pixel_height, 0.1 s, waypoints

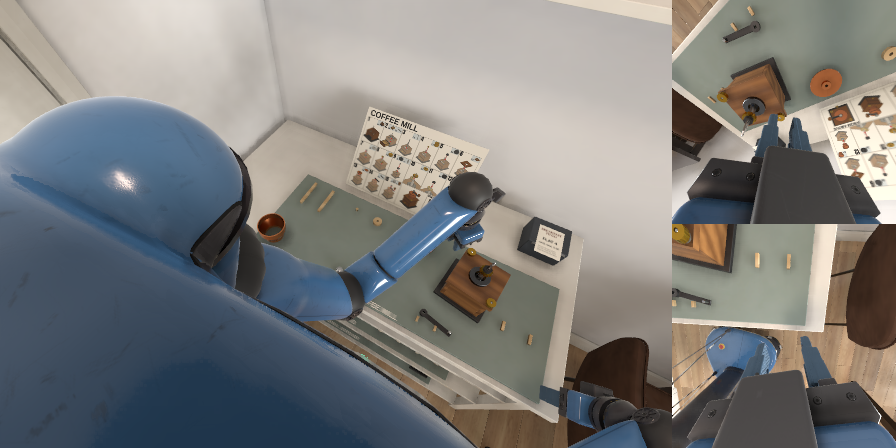R 475 709 17, 7 97 25, 96 0 -29, 47. L 304 629 355, 25 97 8, -31 0 95, 19. Base. Camera 882, 0 84 54, 100 0 0

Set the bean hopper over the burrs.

R559398173 L394230215498466506500 B500500500
